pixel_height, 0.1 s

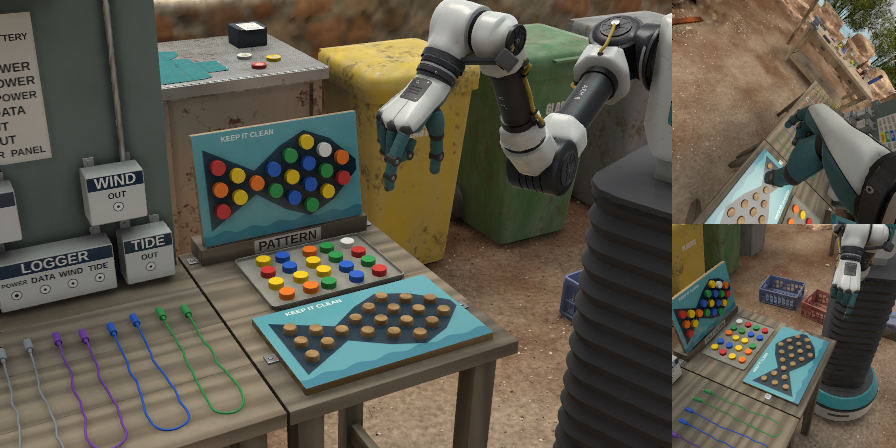R 114 456 1111, 0 100 0, -74 0 -67, 55, tips 15 -1 124, 15 94 125, 6 44 74, -10 40 66, -22 39 60. Base. Camera 850, 0 44 90, 100 -1 0

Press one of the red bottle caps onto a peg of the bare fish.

R390185357500509500483t500513500i500487500m500500500r500499500l501500500
